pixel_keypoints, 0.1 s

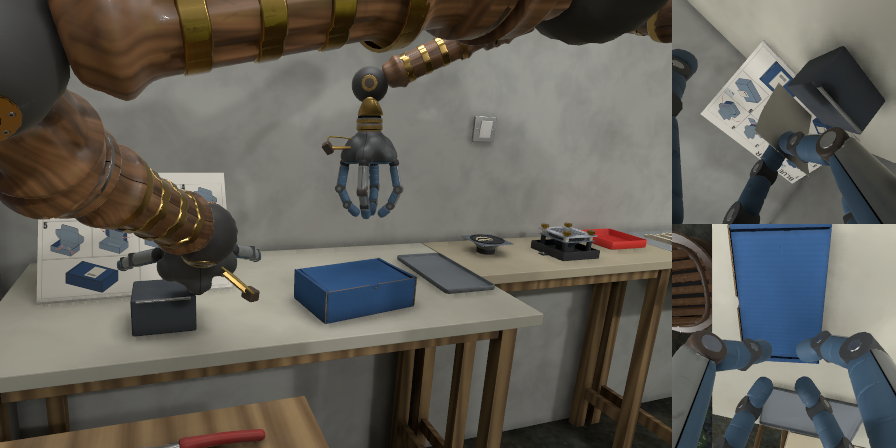R 76 -33 1143, 0 99 16, 27 -15 95, 41, tips 0 -30 179, 31 0 178, 0 31 179, -30 0 178. L -262 66 893, -33 19 92, 10 98 -16, 0, tips 0 6 176, 116 0 177, 0 -8 178, -115 0 177. Base. Camera 457, 5 -97 -24

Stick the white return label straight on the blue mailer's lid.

R532400501529481498534475504t500499500i500500500m500500500r500500500 L396530537386555531385535532t500490494i500500500m500522485r499500500 B500500500
